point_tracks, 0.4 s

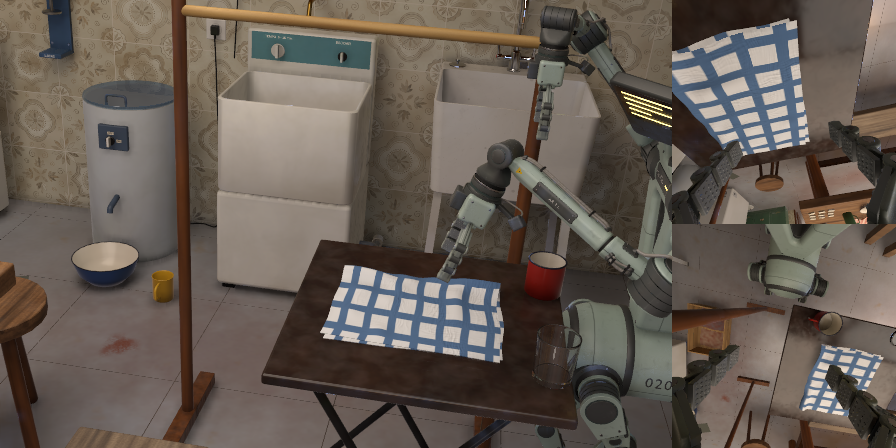R 450 -206 1852, -6 91 42, -17 40 -90, 116. L 204 76 1586, -38 81 44, -17 40 -90, 116. Camera 1664, 6 -91 -42
0: (548.1, 76.2, 1.802)
1: (537.8, 120.5, 1.913)
2: (540.8, 139.3, 1.791)
10: (472.3, 211.2, 1.533)
11: (441.1, 280.0, 1.525)
12: (445.2, 247.7, 1.647)

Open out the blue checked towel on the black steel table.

0: (548.1, 76.3, 1.802)
1: (537.8, 120.5, 1.913)
2: (540.8, 139.4, 1.791)
10: (457.1, 222.1, 1.547)
11: (433.1, 287.7, 1.556)
12: (436.4, 264.5, 1.642)
